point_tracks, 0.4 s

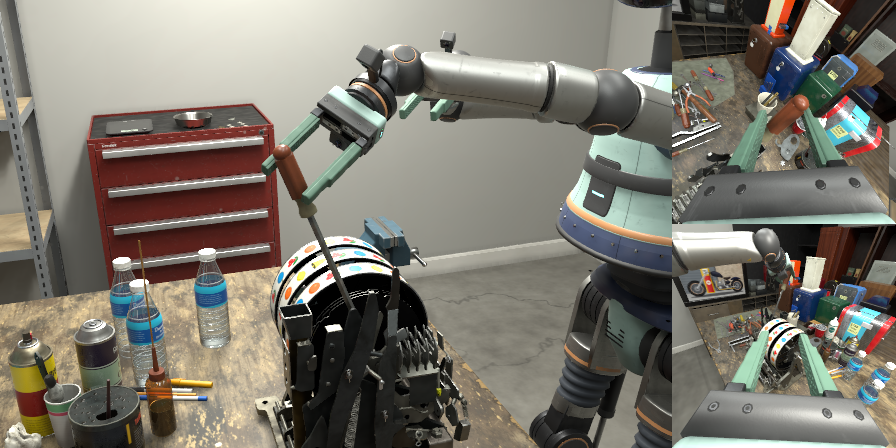R 144 -191 1192, -42 51 -75, -90 -12 42, 44. L -54 -53 820, -61 66 -44, -79 -58 23, 50. Camera 1540, -2 -94 -35
0: (439.9, 86.6, 1.282)
1: (436.7, 112.9, 1.179)
2: (401.3, 110.9, 1.206)
10: (350.6, 117.8, 0.872)
11: (267.3, 161.6, 0.828)
12: (312.8, 194.8, 0.812)

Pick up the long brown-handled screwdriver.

0: (439.7, 86.6, 1.283)
1: (436.5, 112.9, 1.179)
2: (401.1, 110.9, 1.206)
10: (350.9, 122.5, 0.882)
11: (274.6, 163.6, 0.823)
12: (314.1, 193.9, 0.815)
